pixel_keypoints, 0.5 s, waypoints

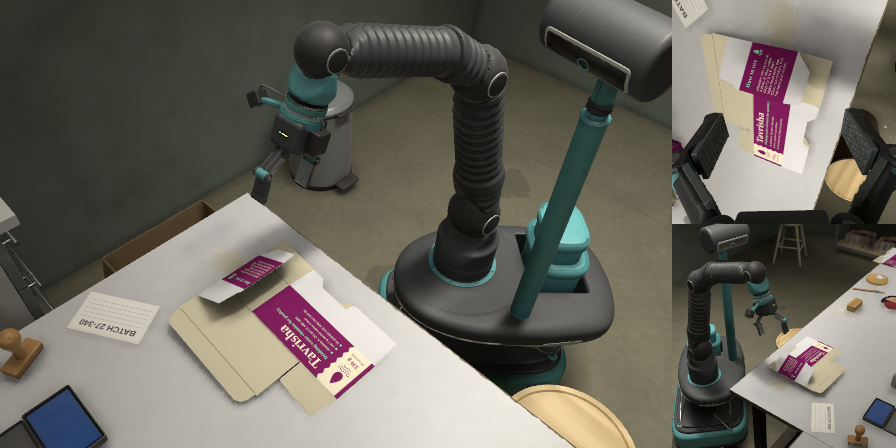R -87 -50 930, -29 81 50, 56 -28 78, 96. Camera 1559, 0 -70 -72

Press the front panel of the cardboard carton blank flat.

R468343501424458501469433501
